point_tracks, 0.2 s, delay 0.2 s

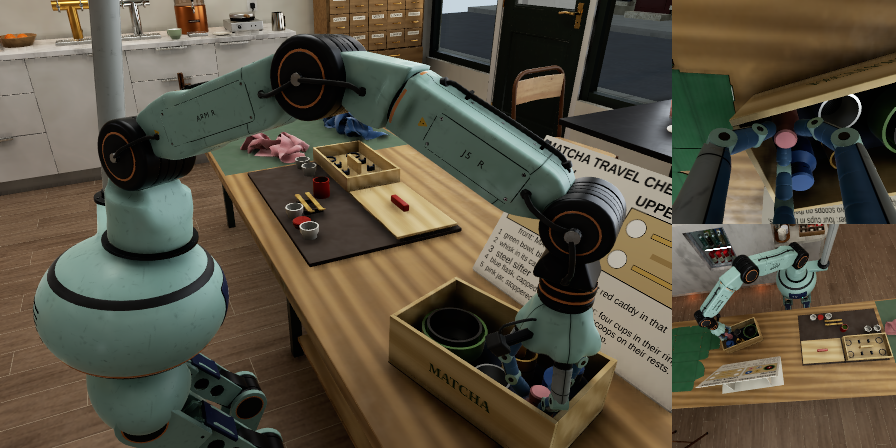R 263 217 648, 2 88 47, 11 -47 88, 24, tips 0 -19 146, 19 10 146, -17 10 146. Base. Camera 583, -2 -88 -47
0: (558.4, 318.1, 0.592)
1: (545.4, 406.5, 0.628)
2: (536.9, 380.1, 0.667)
3: (0.000, -0.019, 0.146)
4: (0.019, 0.010, 0.146)
5: (-0.017, 0.010, 0.146)
base: (0.000, 0.000, 0.000)

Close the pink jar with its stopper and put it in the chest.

0: (558.5, 318.3, 0.592)
1: (546.6, 410.5, 0.623)
2: (535.9, 377.1, 0.673)
3: (0.000, -0.026, 0.146)
4: (0.022, 0.013, 0.146)
5: (-0.023, 0.013, 0.146)
